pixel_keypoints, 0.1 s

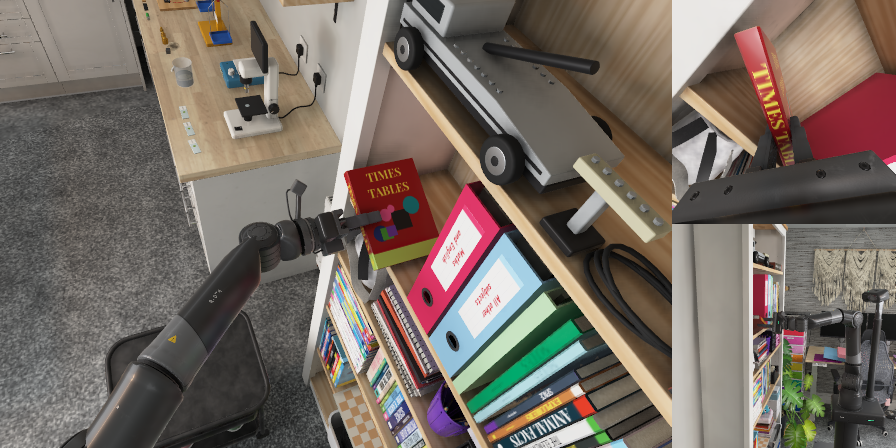R 70 -9 853, 92 -23 33, 28 -24 -93, 20. Camera 2067, 12 -61 -79

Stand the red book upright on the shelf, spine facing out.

R484497491538475480542474501
